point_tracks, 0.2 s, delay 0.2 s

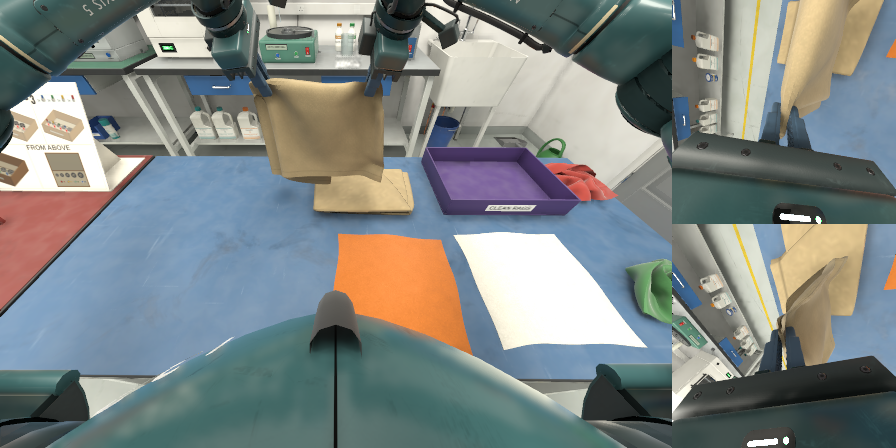R 70 -279 455, -14 19 97, -1 98 -19, 8. L -141 -277 449, 16 19 97, -1 98 -19, 11. Base. Head 0 49. Camera 471, 0 -66 -75
0: (392.7, 23.3, 0.338)
1: (369.3, 79.6, 0.457)
2: (369.6, 91.4, 0.452)
10: (227.0, 20.9, 0.333)
11: (264.0, 91.4, 0.446)
12: (265.0, 78.2, 0.452)
base: (0.000, 0.000, 0.000)
head: (-0.001, 0.851)

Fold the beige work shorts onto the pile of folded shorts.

0: (418.5, 27.8, 0.359)
1: (389.7, 73.8, 0.478)
2: (389.9, 85.0, 0.477)
10: (262.5, 26.4, 0.353)
11: (290.1, 84.4, 0.470)
12: (290.3, 72.2, 0.472)
head: (-0.004, 0.851)
